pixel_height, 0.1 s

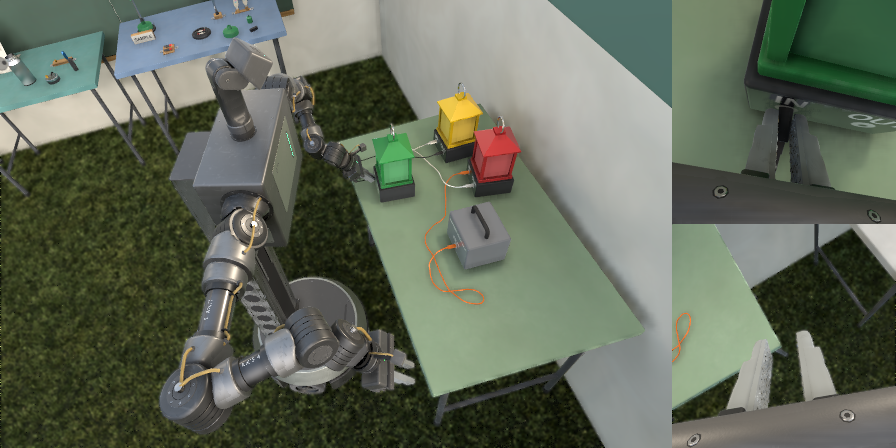R 32 968 303, 62 79 -3, -7 2 -100, 23. L -30 1329 1201, 61 79 8, 13 0 -99, 12. Base. Camera 1374, -10 80 59, 99 13 0

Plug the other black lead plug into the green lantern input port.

R406372407500500500500 L369176047500500499489 B500500500
